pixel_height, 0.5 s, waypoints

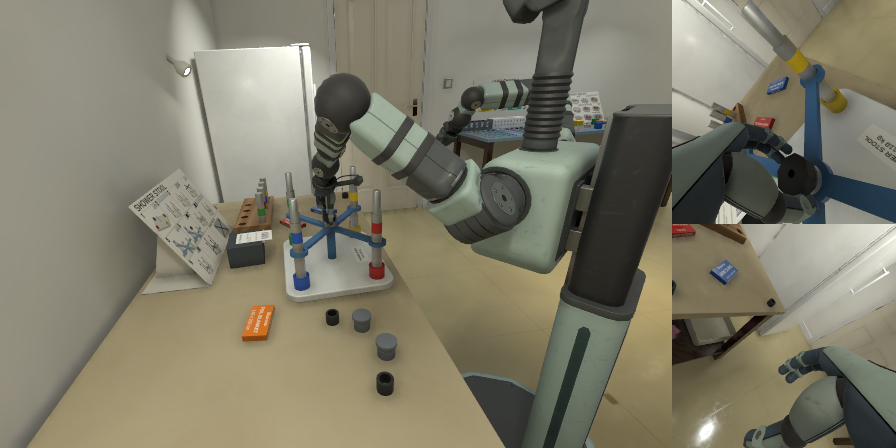R 346 299 1195, 1 100 -1, -48 1 88, 64, tips 12 0 105, 20 77 105, 5 77 106, -9 34 55. L -39 358 896, 1 100 -1, 20 -1 -98, 49, tips 12 -9 104, 20 -70 105, 5 -70 106, -8 -34 55. Base. Camera 521, -2 40 92, 100 5 0

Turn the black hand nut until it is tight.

R432165223500500500501t500500500i500500500m500500500r500500500 L328215163500479500473t500484498i499509499m501510499r500500498 B500500500
